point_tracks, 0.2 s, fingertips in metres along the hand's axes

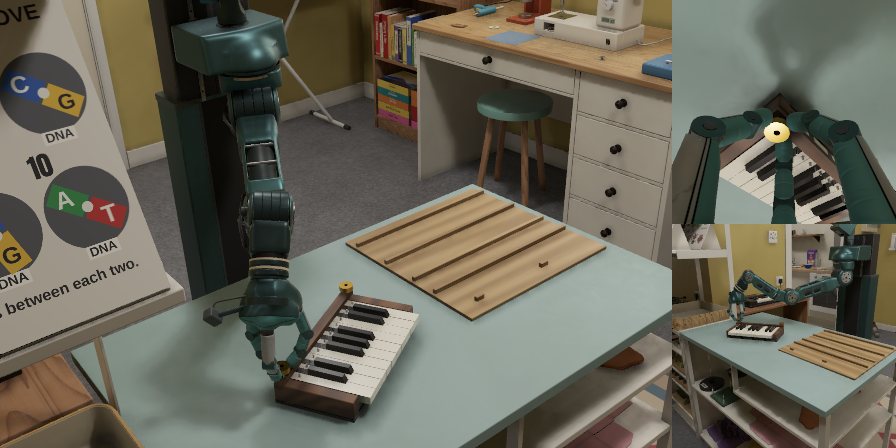R -92 220 1226, 6 88 47, 10 -48 87, 20, tips 0 -22 152, 10 6 152, -19 11 152. Base. Camera 836, -6 -88 -47
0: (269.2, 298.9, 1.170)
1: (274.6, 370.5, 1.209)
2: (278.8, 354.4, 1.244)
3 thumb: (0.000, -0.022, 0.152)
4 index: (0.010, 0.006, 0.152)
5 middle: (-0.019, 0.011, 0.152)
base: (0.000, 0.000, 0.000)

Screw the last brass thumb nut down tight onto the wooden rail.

0: (269.3, 300.4, 1.171)
1: (275.5, 368.8, 1.217)
2: (278.1, 358.9, 1.238)
3 thumb: (0.000, -0.018, 0.151)
4 index: (0.008, 0.004, 0.150)
5 middle: (-0.013, 0.008, 0.150)
